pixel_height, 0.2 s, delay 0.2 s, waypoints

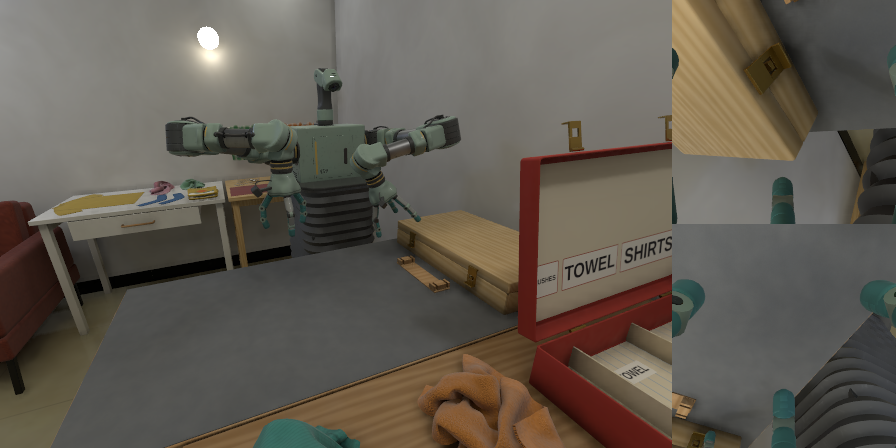R -150 295 824, 0 100 0, -35 0 94, 106, tips 0 -62 147, 52 30 148, -53 30 148. L 192 349 982, 45 88 11, -82 46 -34, 140, tips 0 77 149, 67 -40 149, -67 -40 149. Base. Camera 484, -1 34 94, 100 3 0

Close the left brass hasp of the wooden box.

R286223189500500500536t500480500i519511499m482511499 L391206184498500506503t500506497i505500497m496499497 B500499500
